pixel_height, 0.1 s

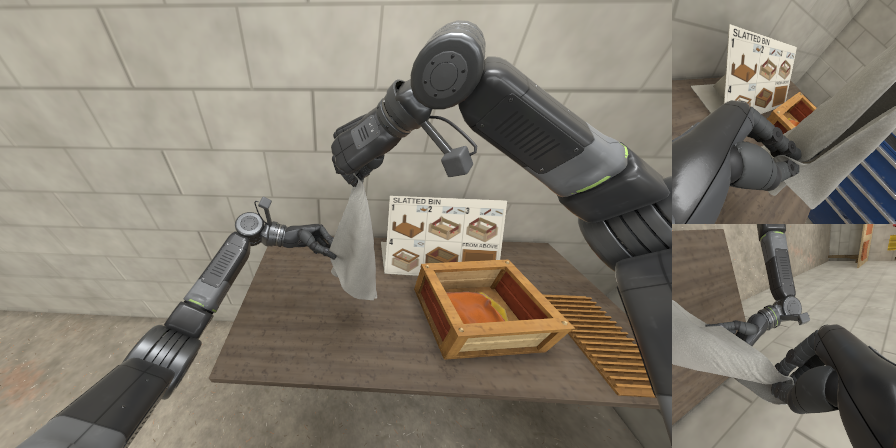R 40 180 406, 6 73 68, -95 25 -18, 0, tips 15 42 124, 24 51 126, 3 45 125, -10 43 56, -22 42 51. L -6 394 421, 74 29 -60, -62 -4 -78, 0, tips 17 -38 125, 26 -50 126, 8 -49 126, -10 -40 61, -21 -40 55. Base. Head 3 35. Camera 672, 0 58 81, 100 0 0

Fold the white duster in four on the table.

R356176492500502501500t502520491i496488495m502492495r500500500l500500500 L332252279501500501500t501476490i495512495m496512493r500500498l500499498 B500500500 E501500
